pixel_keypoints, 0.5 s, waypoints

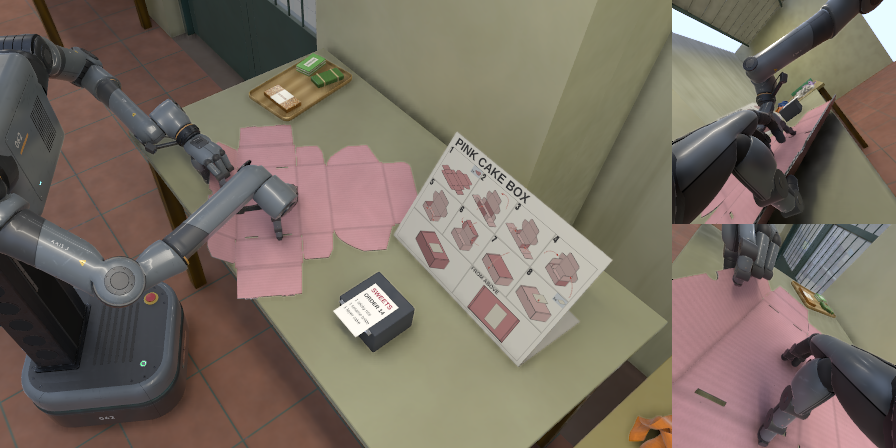R -139 -19 1427, 2 61 79, 0 -79 61, 96, tips 16 -11 122, 29 101 125, 6 103 123, -18 103 121. L -292 -97 1449, 40 81 43, -63 -10 77, 32, tips 19 -13 110, 27 -79 110, 6 -44 75, -13 -40 66. Base. Camera 1107, 0 -63 -77

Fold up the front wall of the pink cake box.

R440450514443523512444474510t501503501i500500500m500500502r500500500 L388354502401413507410418512t496499499i500500500m500500500r500500500
